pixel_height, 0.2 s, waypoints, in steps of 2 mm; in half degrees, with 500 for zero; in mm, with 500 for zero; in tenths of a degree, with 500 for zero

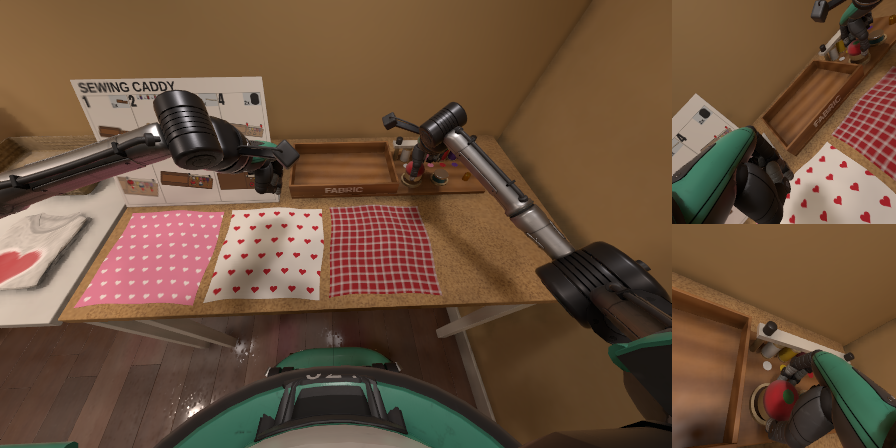R 227 433 487, 0 100 -1, 40 1 91, 43, tips 15 16 124, 24 75 125, 6 74 125, -10 42 56, -22 41 51. L -122 342 321, 0 100 0, -23 0 -97, 0, tips 21 -44 80, 17 -48 125, 6 -44 74, -10 -40 66, -22 -39 60. Base. Camera 1294, 0 82 57, 100 0 0

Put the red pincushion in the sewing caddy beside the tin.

R413169427501500500486t501512498i499494499m500494498r500499501l500500500 L275189476t500501500i500500500m500500500r500500500l500501500 B500500500
